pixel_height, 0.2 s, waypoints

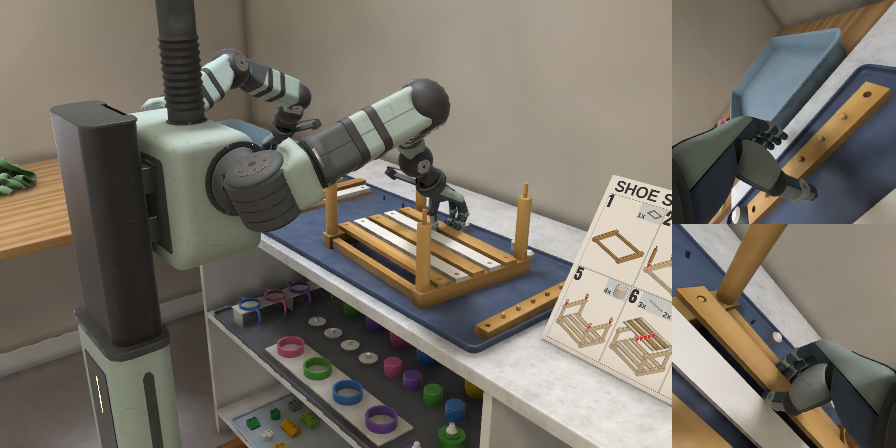R 226 583 1407, -1 100 3, 84 -1 54, 28, tips 13 19 104, 18 60 105, 3 60 104, -11 60 101. L -173 576 1863, 1 100 1, 59 0 -81, 68, tips 13 2 105, 18 -77 105, 4 -79 105, -10 -81 102. Base. Camera 634, -1 38 93, 100 2 0

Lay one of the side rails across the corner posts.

R443225051500500500502t500499500i500501500m500502500r500502500 L278171038499500502481t500489500i500510500m500511500r500511500 B500500500
